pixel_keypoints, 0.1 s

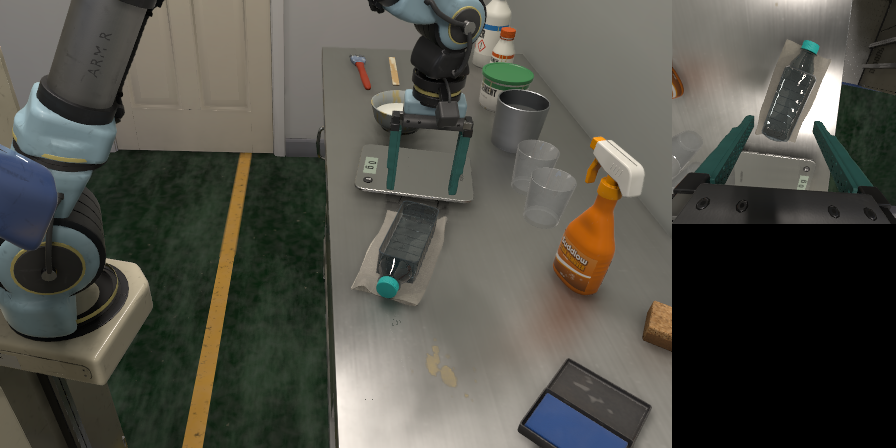R 127 -61 835, -4 79 61, -100 -9 4, 80. Camera 589, 5 -79 -61

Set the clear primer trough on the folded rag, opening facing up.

done
